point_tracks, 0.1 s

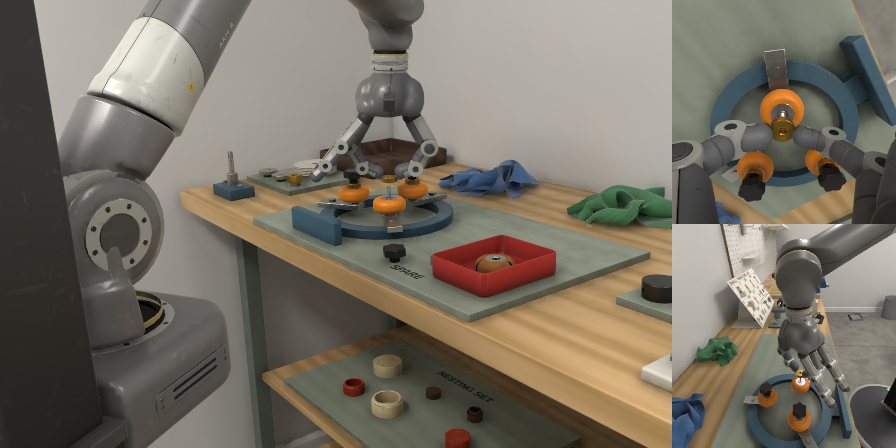R 89 -81 1258, 1 96 29, -99 -3 12, 18, tips 0 -23 158, 30 119 162, 0 18 160, -30 119 162. Base. Camera 390, -6 -96 -28
0: (388.4, 104.1, 1.223)
1: (398.6, 175.5, 1.256)
2: (376.1, 175.0, 1.260)
3: (0.000, -0.023, 0.158)
4: (0.030, 0.119, 0.162)
5: (0.000, 0.018, 0.160)
6: (-0.030, 0.119, 0.162)
base: (0.000, 0.000, 0.000)

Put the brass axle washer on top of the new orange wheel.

0: (388.2, 105.5, 1.224)
1: (397.3, 176.8, 1.257)
2: (377.0, 176.3, 1.261)
3: (0.000, -0.021, 0.157)
4: (0.030, 0.120, 0.162)
5: (0.000, 0.016, 0.159)
6: (-0.030, 0.120, 0.162)
